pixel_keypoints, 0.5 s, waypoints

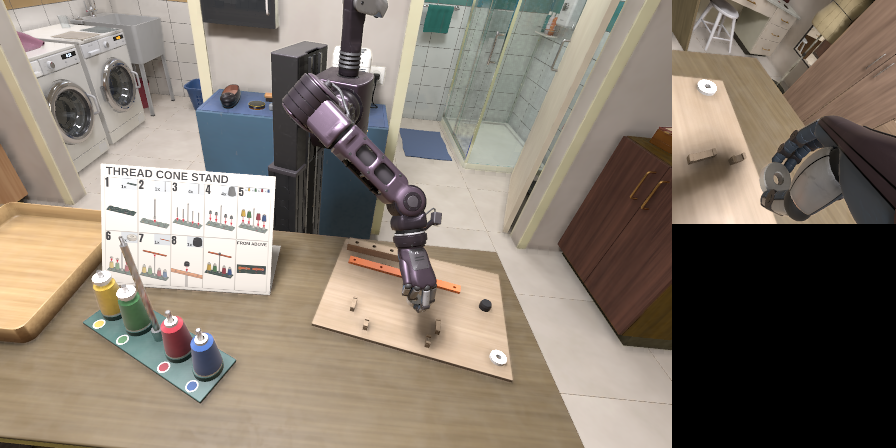R 165 153 716, -7 79 61, 30 60 -74, 25, tips 12 18 105, 20 56 105, 5 57 105, -8 35 48, -18 35 43. Base. Camera 1516, 7 -79 -61

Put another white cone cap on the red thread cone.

R488541366484604375485624384t503527492i498486496m500487495r500499501l500499501 B500500500
